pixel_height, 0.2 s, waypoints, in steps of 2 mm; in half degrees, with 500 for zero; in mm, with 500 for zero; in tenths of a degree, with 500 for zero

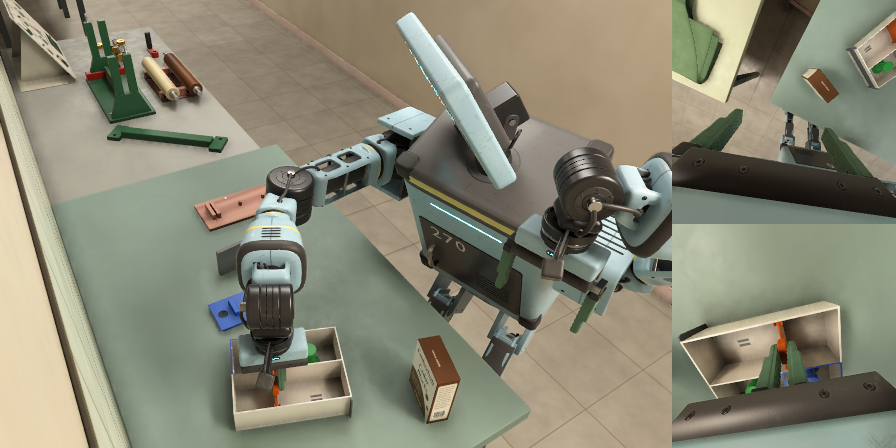R -75 842 560, 0 100 1, -98 0 -19, 10. L 321 580 536, 0 100 0, -72 0 69, 110. Base. Camera 1843, 3 64 77, 100 -4 0

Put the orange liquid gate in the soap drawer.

R274382500500500500513 L538299631 B500500500
